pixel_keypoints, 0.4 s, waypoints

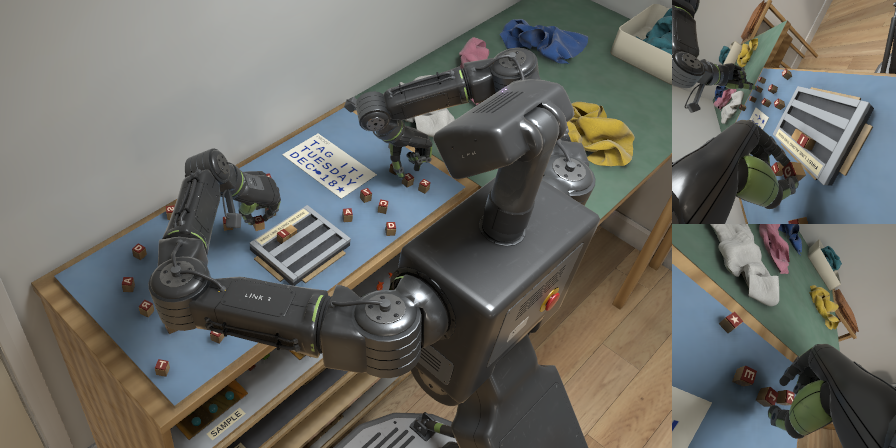R 169 -126 1706, 9 81 58, 80 -41 44, 17, tips 15 25 124, 16 69 125, 6 44 74, -10 40 66, -22 39 60. L -159 -13 1529, -15 50 85, -92 24 -30, 6, tips 16 -32 124, 15 -61 126, 7 -45 63, -10 -43 56, -22 -42 51. Base. Camera 1203, 6 -68 -73

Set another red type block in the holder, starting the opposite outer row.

R570349500565423499579412501t500500500i500500500m500500500r500500500l500500500 L443433509445479513453483506t501487496i502514495m500500500r500500500l501500500
